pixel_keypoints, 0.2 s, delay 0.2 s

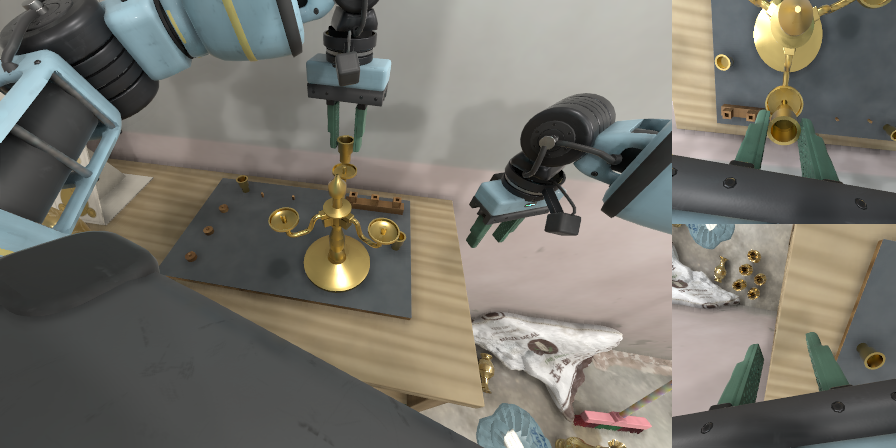R 274 24 463, 0 65 76, -97 17 -15, 45. L 17 -142 437, -1 69 73, -96 -21 19, 29. Base. Head 26 50. Camera 496, 0 -65 -76

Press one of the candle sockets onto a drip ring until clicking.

R686443500 L512262514499377508519383514 B500500500
